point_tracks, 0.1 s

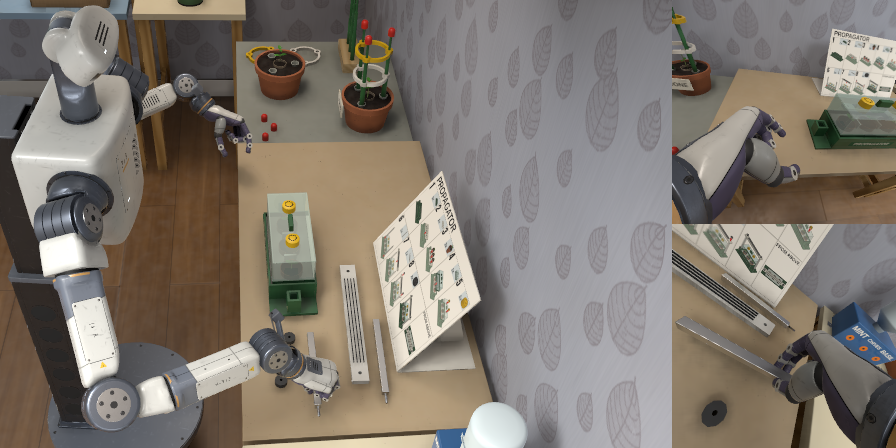R -40 367 1690, -5 66 75, 99 -5 11, 11, tips 15 31 124, 24 57 126, 6 57 125, -10 40 60, -21 40 55. L -278 -205 2119, 18 98 4, -95 18 -27, 33, tips 15 -14 124, 15 -80 125, 6 -44 75, -10 -40 66, -21 -39 60. Camera 2295, 7 -70 -71
0: (318.8, 359.2, 1.600)
1: (310.0, 388.3, 1.688)
2: (323.7, 387.2, 1.692)
3: (0.015, 0.031, 0.124)
4: (0.024, 0.057, 0.126)
5: (0.006, 0.057, 0.125)
6: (-0.010, 0.040, 0.060)
7: (-0.021, 0.040, 0.055)
10: (227.3, 107.0, 2.114)
11: (226.0, 151.0, 2.112)
12: (244.5, 148.0, 2.126)
13: (0.015, -0.014, 0.124)
14: (0.015, -0.080, 0.125)
15: (0.006, -0.044, 0.075)
16: (-0.010, -0.040, 0.066)
17: (-0.021, -0.039, 0.060)

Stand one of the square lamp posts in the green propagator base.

0: (317.3, 339.5, 1.559)
1: (313.7, 372.6, 1.644)
2: (322.8, 371.2, 1.646)
3: (0.017, 0.050, 0.117)
4: (0.022, 0.046, 0.122)
5: (0.005, 0.047, 0.120)
6: (-0.010, 0.040, 0.059)
7: (-0.021, 0.040, 0.054)
10: (227.2, 107.0, 2.114)
11: (226.0, 151.0, 2.112)
12: (244.4, 148.0, 2.126)
14: (0.015, -0.079, 0.126)
17: (-0.022, -0.039, 0.059)
